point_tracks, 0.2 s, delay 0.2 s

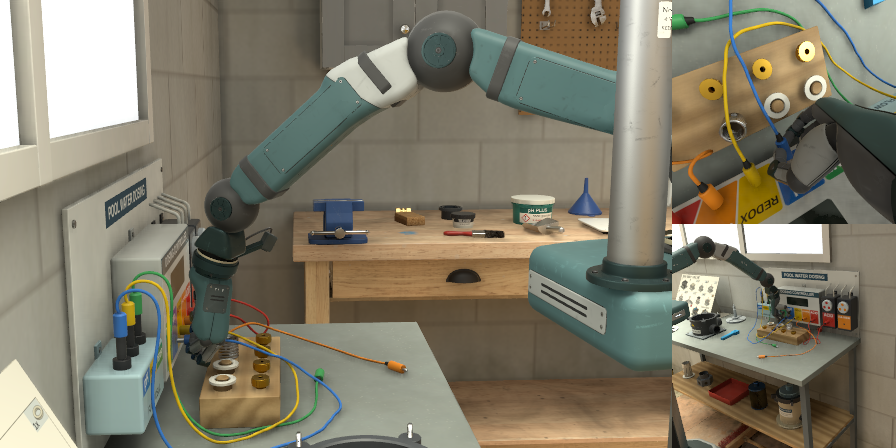R -216 178 1216, -49 51 71, 13 85 -52, 3, tips 19 34 107, 18 59 107, 7 45 62. Base. Camera 463, 0 -99 -17
0: (222.2, 306.4, 1.131)
1: (191.0, 334.3, 1.222)
2: (191.6, 348.5, 1.210)
3: (0.019, 0.034, 0.107)
4: (0.018, 0.059, 0.107)
5: (0.007, 0.045, 0.062)
base: (0.000, 0.000, 0.000)

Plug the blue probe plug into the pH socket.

0: (216.5, 306.4, 1.131)
1: (185.7, 335.7, 1.221)
2: (186.4, 348.1, 1.211)
3: (0.020, 0.040, 0.104)
4: (0.019, 0.053, 0.105)
5: (0.007, 0.044, 0.063)
base: (0.000, 0.000, 0.001)
